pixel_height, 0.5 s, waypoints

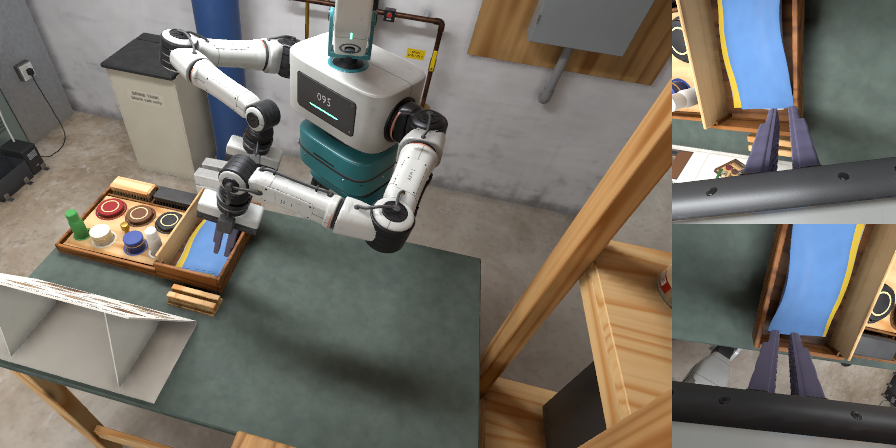R -188 789 833, -24 97 1, -96 -24 11, 14. L -214 789 647, -25 96 8, 96 26 -12, 13. Base. Camera 898, 5 73 69, 100 -7 0

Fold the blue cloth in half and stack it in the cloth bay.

R246190124500499496500 L224244125500498495500 B500500500
